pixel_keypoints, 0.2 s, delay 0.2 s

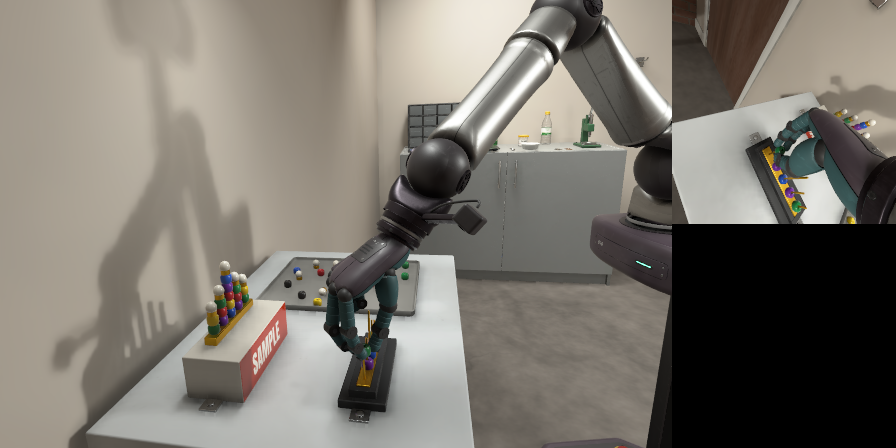R 36 150 559, 4 97 26, -93 13 -35, 7, tips 15 35 124, 24 56 125, 6 58 125, -10 43 56, -22 41 51. Base. Camera 365, -5 -96 -26

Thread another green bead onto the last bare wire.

R525556504534688502521694506t500508498i499496499m500495498r500500500l501499501 B500500500
